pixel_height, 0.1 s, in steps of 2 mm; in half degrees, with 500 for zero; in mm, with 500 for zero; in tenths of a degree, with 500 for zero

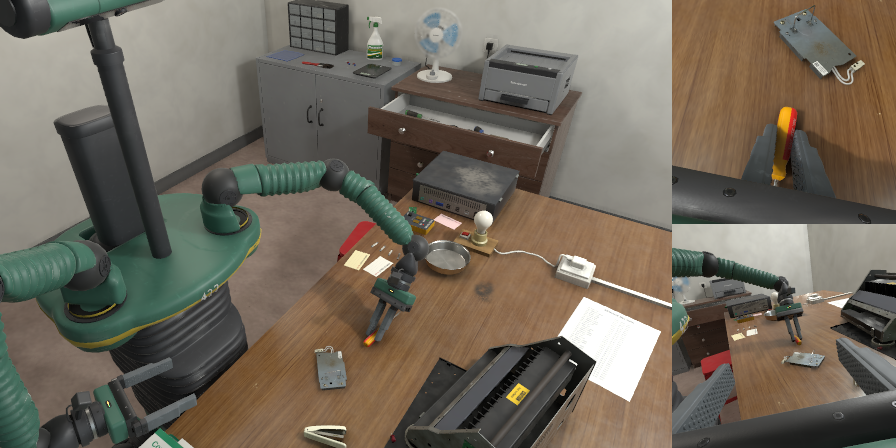R -327 829 610, 78 12 61, 62 -7 -78, 110. L 100 1016 903, -43 77 -48, -75 0 66, 18. Base. Camera 1785, 0 58 81, 100 1 0

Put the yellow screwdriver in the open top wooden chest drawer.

R177382478 L374326399500500500494
